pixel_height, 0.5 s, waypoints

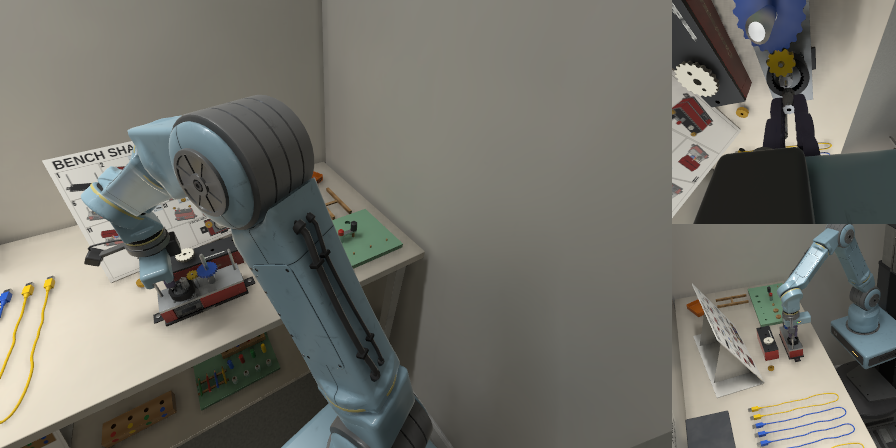R -340 451 377, 0 100 0, 49 0 -87, 10. Base. Camera 550, 0 64 77, 100 0 0

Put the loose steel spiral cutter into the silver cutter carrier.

R171280084500500500496 B500500500
